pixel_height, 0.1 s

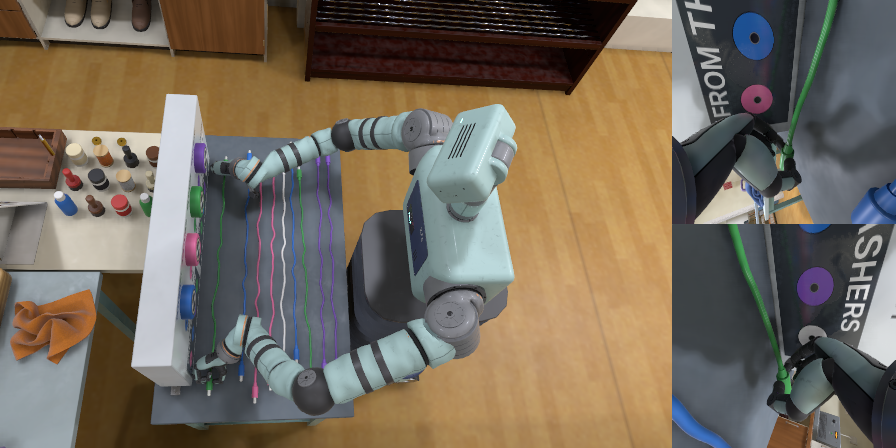R -180 1359 829, -1 76 65, -100 0 -2, 4, tips 15 26 90, 15 50 92, 6 36 56. L -160 1357 168, 1 75 -66, 100 0 1, 5, tips 15 -25 91, 15 -49 92, 5 -37 57. Base. Camera 1382, 11 90 43, 99 -12 0

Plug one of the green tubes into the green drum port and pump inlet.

R224164029500500500496t501505498i501494497m500500498 L208383032500500500495t501488495i502511494m500500499 B500500500
